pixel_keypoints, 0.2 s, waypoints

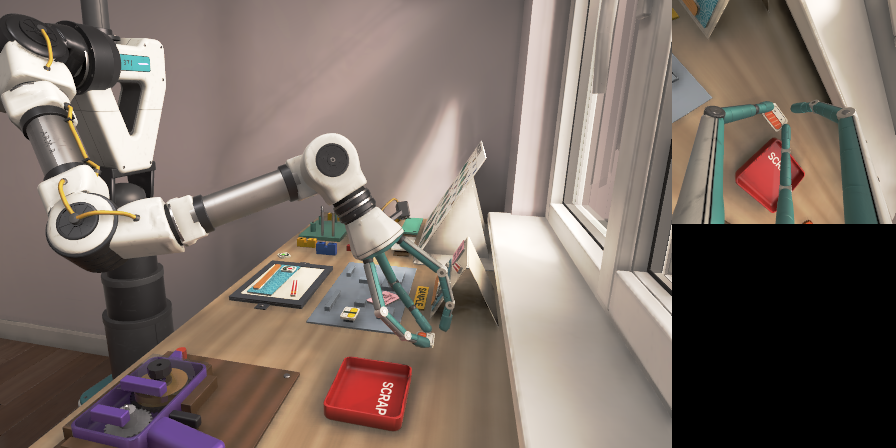R 143 158 684, 53 85 7, 14 -1 -99, 33, tips 0 -25 199, 16 9 197, -20 15 199. Base. Camera 395, -1 -96 -27

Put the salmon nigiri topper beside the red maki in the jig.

R522541522555624546570627583t500508498i496498499m508492497 B500500500
